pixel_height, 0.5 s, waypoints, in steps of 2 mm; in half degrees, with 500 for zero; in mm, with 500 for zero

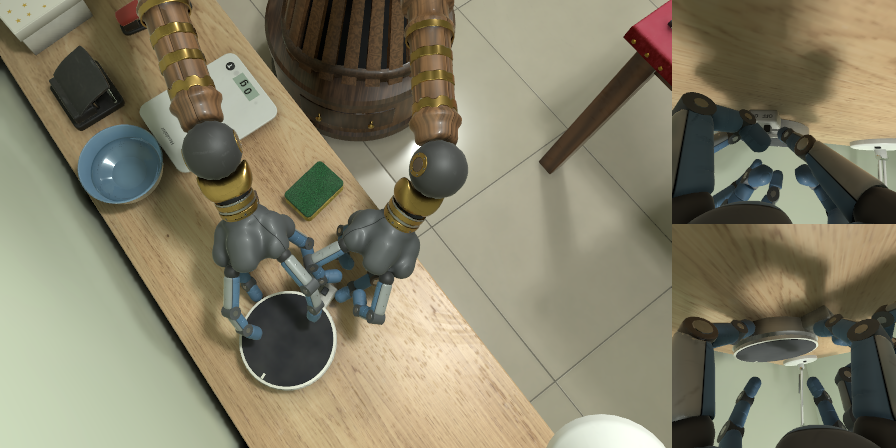R -87 928 137, 30 71 -64, 74 -59 -31, 115, tips 0 -68 179, 67 1 179, 0 67 179, -67 0 179. L 11 950 154, -47 72 -51, 85 53 -3, 15, tips 0 0 179, 34 0 132, 0 -34 132, -34 0 132. Camera 1792, 0 96 28, 100 0 0

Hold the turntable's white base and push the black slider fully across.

R283303428500494500499t500500500i501497500m500500500r500500500 L338294420500501500499t500500499i500500500m500500500r500500500
